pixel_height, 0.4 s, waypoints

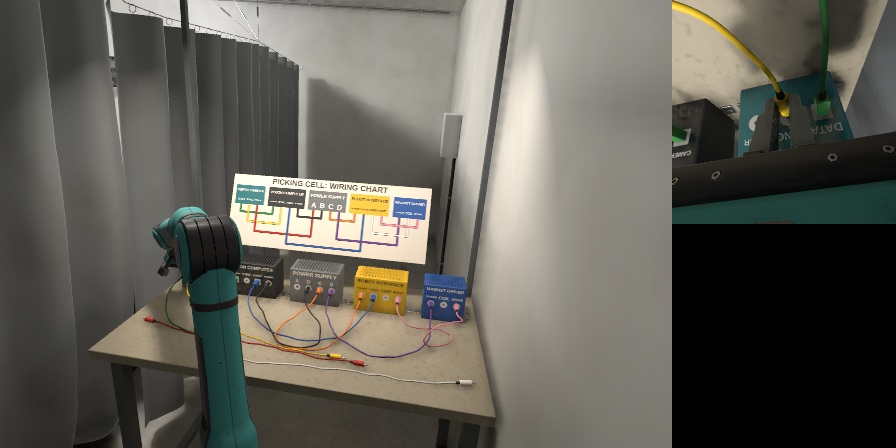R -477 653 1371, 10 87 48, -98 0 20, 12. Base. Camera 721, 1 31 95, 100 -3 0

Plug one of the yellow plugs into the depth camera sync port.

R194273069501500500488 B500500500
